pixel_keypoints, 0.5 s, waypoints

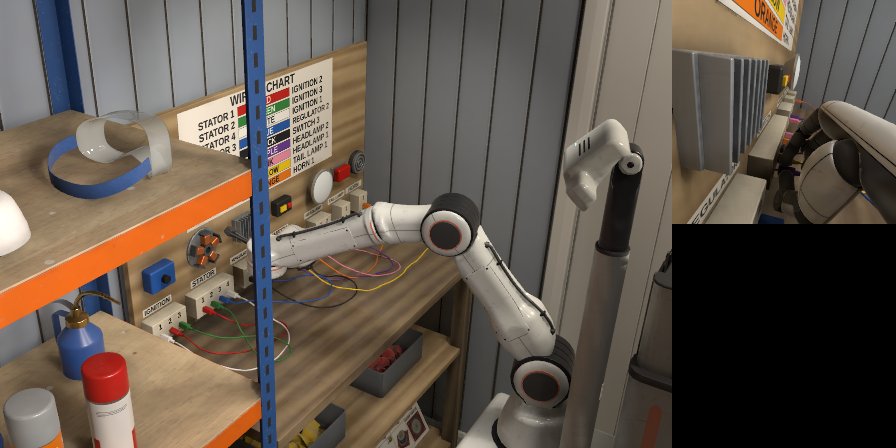R -138 99 1949, -22 48 85, 61 -61 50, 0, tips 19 53 154, 27 80 158, 9 64 89, -14 61 79, -31 60 72. Base. Camera 1011, 1 -89 -45

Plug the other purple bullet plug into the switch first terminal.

R452524500441563499448552501t500494500i500507500m500500501r500500501l501499501 B500500500
